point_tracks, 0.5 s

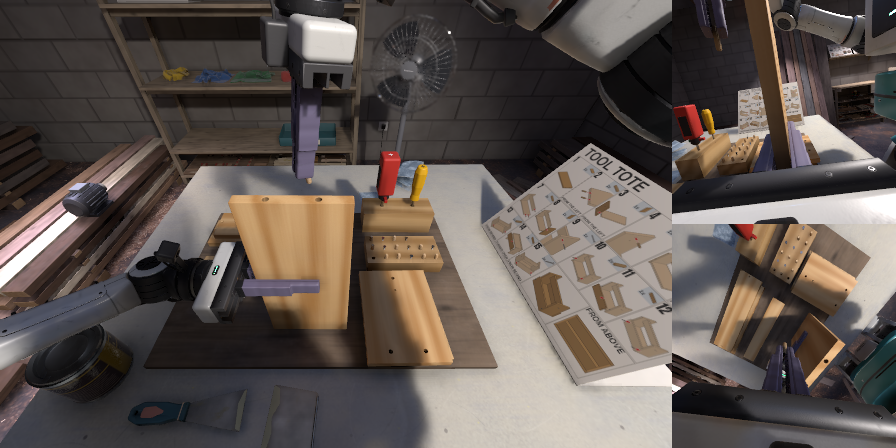R -46 -81 355, -13 72 68, 36 67 -65, 6. L -38 91 418, 100 0 -1, -1 68 -73, 15. Base. Head 0 43. Camera 528, 0 -73 -68
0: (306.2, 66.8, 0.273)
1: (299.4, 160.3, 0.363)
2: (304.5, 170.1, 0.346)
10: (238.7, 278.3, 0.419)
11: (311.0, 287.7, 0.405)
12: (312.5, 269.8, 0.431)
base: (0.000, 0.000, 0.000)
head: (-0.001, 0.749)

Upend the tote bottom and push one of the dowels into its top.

0: (270.7, 14.1, 0.205)
1: (253.8, 151.1, 0.276)
2: (259.3, 159.1, 0.263)
10: (239.7, 280.2, 0.422)
11: (311.8, 285.7, 0.414)
12: (312.6, 275.5, 0.429)
head: (0.002, 0.749)
